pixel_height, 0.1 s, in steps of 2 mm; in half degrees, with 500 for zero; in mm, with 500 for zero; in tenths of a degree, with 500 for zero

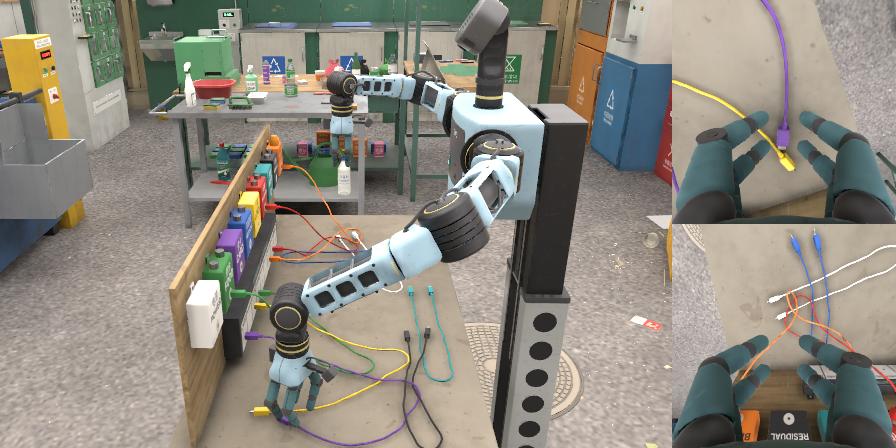R 9 540 1705, -2 100 0, -4 0 -100, 31, tips 19 -24 131, 19 23 131, -19 23 131, -19 -24 131. L -86 763 887, -1 100 1, -53 1 -85, 31, tips 18 23 131, 19 -23 131, -19 -23 131, -19 24 131. Base. Camera 1657, -1 40 92, 100 1 0

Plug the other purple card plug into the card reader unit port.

R340158559500500500501t500499500i500500500m500500500r500500500 L294408446500501501499t500500500i500500500m500500500r500500500 B500500500
